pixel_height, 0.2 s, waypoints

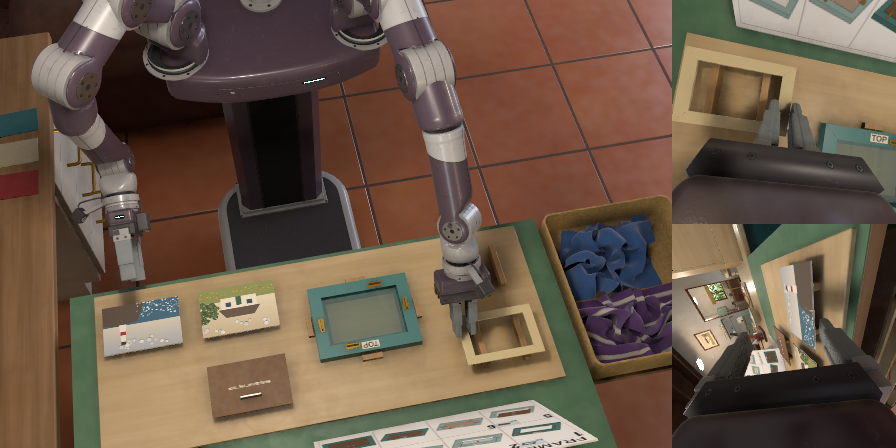R -400 1410 718, 17 44 -88, -9 90 43, 94. L 234 1442 620, 10 84 -54, -98 0 -19, 17. Base. Camera 1509, -1 86 51, 100 1 0

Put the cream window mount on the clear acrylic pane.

R132273098 L440320078500501502484 B500500500
